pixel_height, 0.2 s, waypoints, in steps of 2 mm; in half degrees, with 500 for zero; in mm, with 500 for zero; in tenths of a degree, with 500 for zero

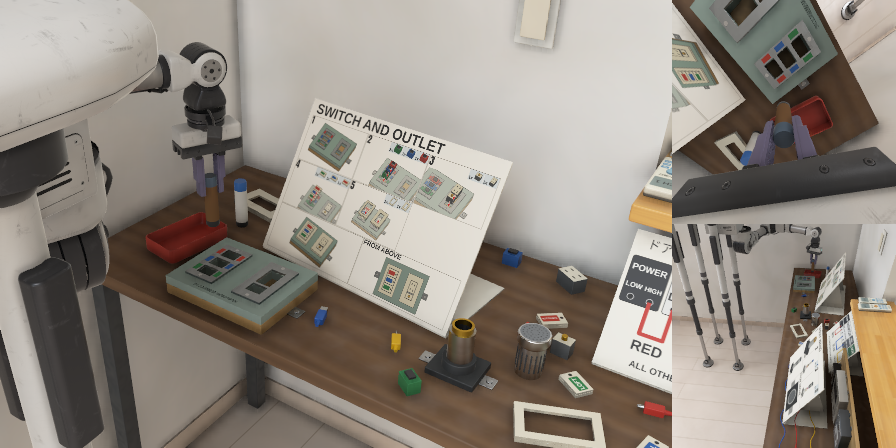R -214 611 1213, 0 100 -1, -85 -1 -52, 24. Base. Camera 1459, 1 49 87, 100 -2 0

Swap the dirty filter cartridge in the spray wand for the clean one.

R189180421500501501491
